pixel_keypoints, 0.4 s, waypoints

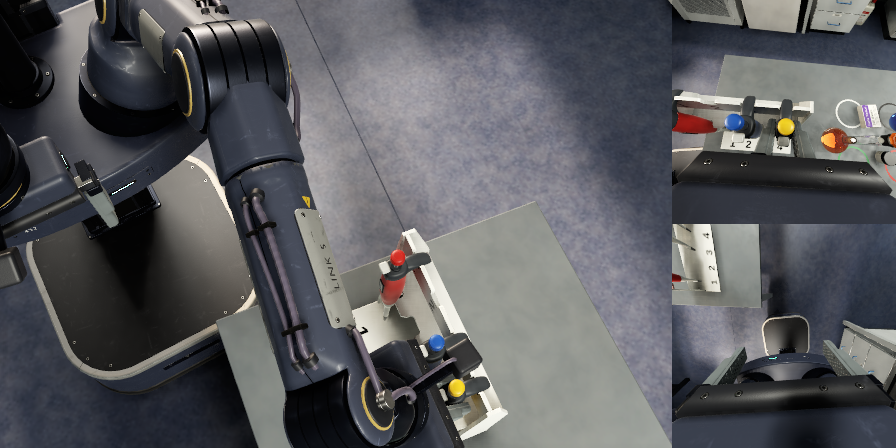R -270 16 671, 0 39 92, -87 44 -19, 110. L 122 181 758, 53 13 84, 37 85 -37, 23. Camera 1003, 0 -40 -92

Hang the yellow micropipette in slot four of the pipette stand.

R157440500278479500149572500 L558768483623791482601717488
